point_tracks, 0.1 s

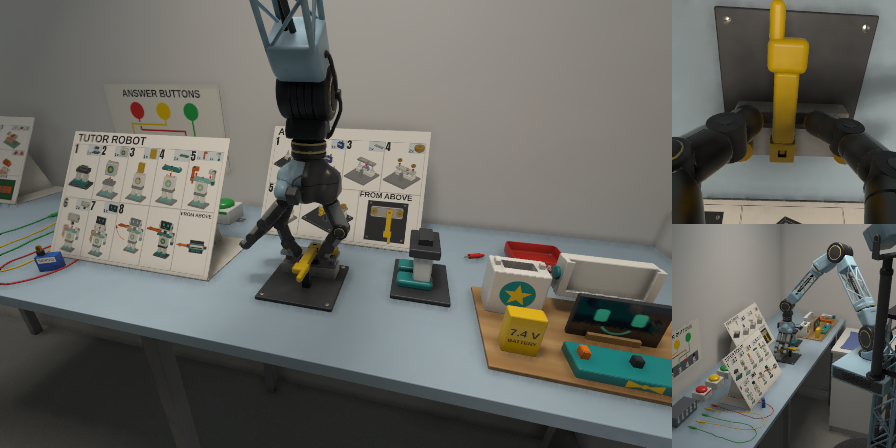R -51 47 603, -3 91 41, -97 -12 21, 32, tips 0 -29 176, 30 119 162, 0 26 178, -30 118 163. Base. Camera 369, 0 -91 -41
0: (308.3, 187.8, 0.553)
1: (321.7, 248.9, 0.597)
2: (296.3, 245.1, 0.608)
3: (0.000, -0.029, 0.176)
4: (0.030, 0.119, 0.162)
5: (0.000, 0.026, 0.178)
6: (-0.030, 0.118, 0.163)
base: (0.000, 0.000, 0.000)

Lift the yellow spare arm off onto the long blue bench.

0: (308.2, 187.7, 0.553)
1: (318.6, 248.4, 0.599)
2: (299.1, 245.5, 0.607)
3: (0.000, -0.022, 0.176)
4: (0.030, 0.125, 0.157)
5: (0.000, 0.019, 0.178)
6: (-0.030, 0.124, 0.156)
